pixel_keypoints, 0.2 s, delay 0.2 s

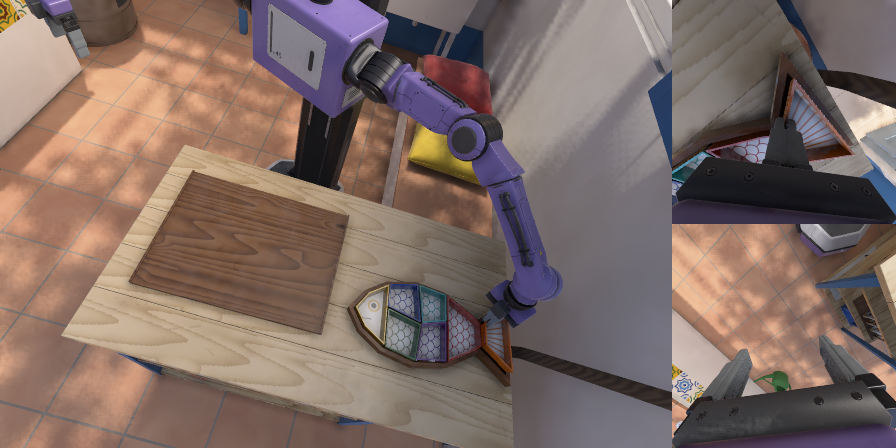R -687 -472 902, -19 50 85, 76 62 -20, 94. L 404 247 909, -12 60 79, 49 73 -48, 3. Base. Camera 879, 19 -50 -85

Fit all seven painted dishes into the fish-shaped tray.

R211154500 L672612522651646521647638517 B500500500
